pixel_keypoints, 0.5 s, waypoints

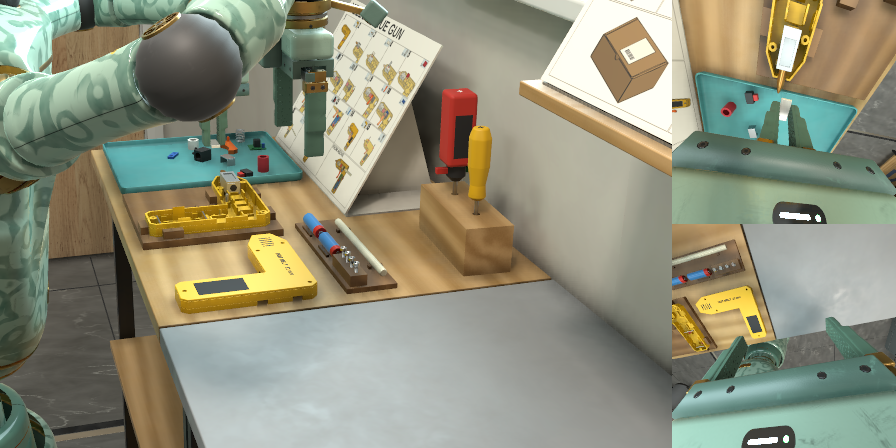R -43 -107 1252, -2 93 37, 32 35 -88, 110. L -201 -142 1808, -2 93 38, -95 10 -30, 13. Base. Camera 616, 2 -93 -36

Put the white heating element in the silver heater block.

R461201501445336500478382500 L392294474385404474402402474 B500500500
